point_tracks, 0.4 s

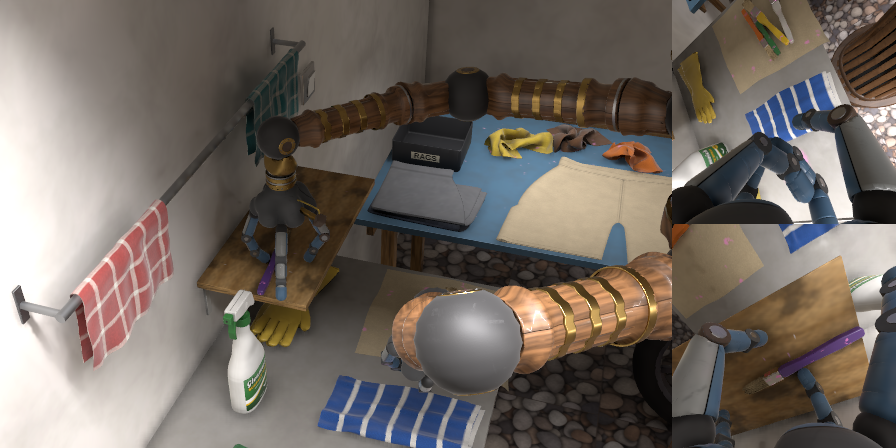R -103 65 1738, 2 81 59, -100 1 2, 70, tips 0 -45 177, 146 0 157, 0 44 177, -146 0 158. L 156 258 1520, 2 43 90, 100 0 -2, 38, tips 0 30 175, -27 0 110, 0 -27 179, 12 0 139. Base. Camera 2206, -1 -81 -59
0: (282.1, 207.0, 1.668)
1: (306.9, 254.1, 1.737)
2: (264.0, 254.4, 1.739)
3: (0.000, -0.045, 0.177)
4: (0.146, 0.000, 0.157)
5: (0.000, 0.044, 0.177)
6: (-0.146, 0.000, 0.158)
10: (425.9, 345.1, 1.411)
11: (436.6, 364.7, 1.519)
12: (404.9, 364.6, 1.520)
13: (0.000, 0.030, 0.175)
14: (-0.027, 0.000, 0.110)
15: (0.000, -0.027, 0.179)
16: (0.012, 0.000, 0.139)
base: (0.000, 0.000, 0.000)

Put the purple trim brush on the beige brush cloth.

0: (279.8, 207.2, 1.669)
1: (298.0, 254.7, 1.738)
2: (267.8, 254.0, 1.742)
3: (0.000, -0.031, 0.162)
4: (0.145, 0.000, 0.157)
5: (0.000, 0.030, 0.162)
10: (425.9, 345.0, 1.411)
11: (436.6, 364.7, 1.519)
12: (404.9, 364.6, 1.520)
14: (-0.026, 0.000, 0.114)
15: (0.000, -0.028, 0.179)
16: (0.018, 0.000, 0.129)
